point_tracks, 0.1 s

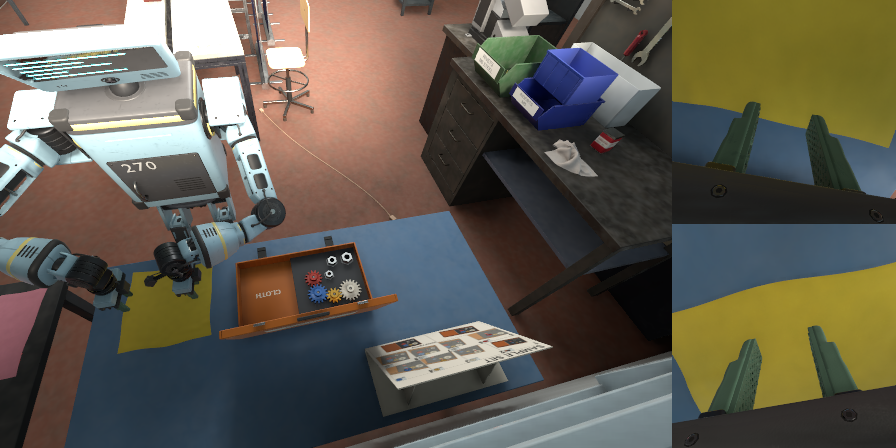R -676 250 975, -6 59 81, -20 -80 56, 41. L -473 217 1010, -5 58 81, -21 -80 56, 40. Base. Camera 1041, 5 -58 -81
0: (104.8, 284.7, 0.878)
1: (123.7, 309.4, 0.958)
2: (127.2, 291.7, 0.992)
10: (180.7, 271.8, 0.913)
11: (194.2, 279.8, 1.027)
12: (193.2, 296.4, 0.994)
base: (0.000, 0.000, 0.000)

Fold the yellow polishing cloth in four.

0: (110.2, 288.0, 0.902)
1: (128.2, 311.7, 0.982)
2: (131.5, 294.3, 1.016)
10: (184.1, 276.1, 0.935)
11: (196.9, 283.4, 1.050)
12: (196.1, 299.7, 1.016)
